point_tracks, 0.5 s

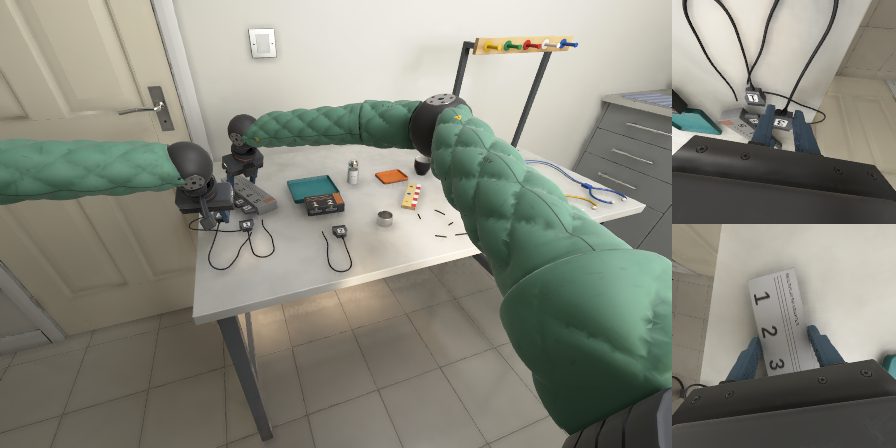R -302 -130 955, -29 56 78, 74 -39 55, 65. L -290 -14 734, -8 45 89, -99 9 -13, 26. Camera 494, 0 -81 -59
0: (242.6, 155.0, 0.862)
1: (228.7, 186.8, 0.932)
2: (252.7, 178.5, 0.978)
10: (201.8, 191.0, 0.627)
11: (207.8, 218.2, 0.731)
12: (227.0, 216.6, 0.737)

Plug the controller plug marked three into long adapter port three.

0: (242.5, 155.0, 0.862)
1: (230.0, 186.3, 0.934)
2: (251.2, 179.0, 0.975)
10: (187.1, 180.6, 0.675)
11: (208.0, 206.4, 0.784)
12: (214.9, 207.3, 0.780)
